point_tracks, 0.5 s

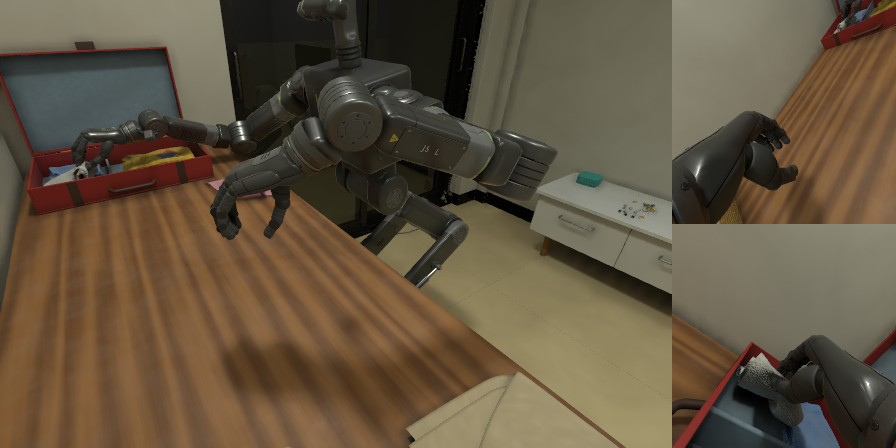R -717 -170 1039, -53 84 5, -61 -35 -71, 4, tips 20 36 125, 21 57 127, 4 54 126, -12 47 122, -28 49 110. L -125 4 546, -20 84 50, 98 19 7, 34, tips 15 -22 124, 21 -71 126, 4 -71 125, -13 -72 122, -28 -74 109. Base. Camera 471, 0 -86 -51
0: (103.9, 126.9, 1.033)
1: (87.4, 165.1, 1.048)
2: (77.9, 161.1, 1.031)
3: (0.020, 0.036, 0.125)
4: (0.021, 0.057, 0.127)
5: (0.004, 0.054, 0.126)
6: (-0.012, 0.047, 0.122)
7: (-0.028, 0.049, 0.110)
10: (259.0, 149.7, 0.486)
11: (269.3, 228.8, 0.548)
12: (233.1, 222.0, 0.544)
13: (0.015, -0.022, 0.124)
14: (0.021, -0.071, 0.126)
15: (0.004, -0.071, 0.125)
16: (-0.013, -0.072, 0.122)
17: (-0.028, -0.074, 0.109)
base: (0.000, 0.000, 0.000)

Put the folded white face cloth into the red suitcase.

0: (100.3, 135.0, 1.031)
1: (91.3, 174.5, 1.061)
2: (83.2, 172.4, 1.048)
3: (0.017, 0.054, 0.118)
4: (0.020, 0.043, 0.121)
5: (0.004, 0.048, 0.123)
6: (-0.012, 0.047, 0.121)
10: (259.0, 149.8, 0.486)
11: (269.3, 228.9, 0.548)
12: (233.2, 222.1, 0.544)
14: (0.021, -0.072, 0.126)
15: (0.004, -0.071, 0.126)
16: (-0.012, -0.071, 0.122)
17: (-0.027, -0.074, 0.109)
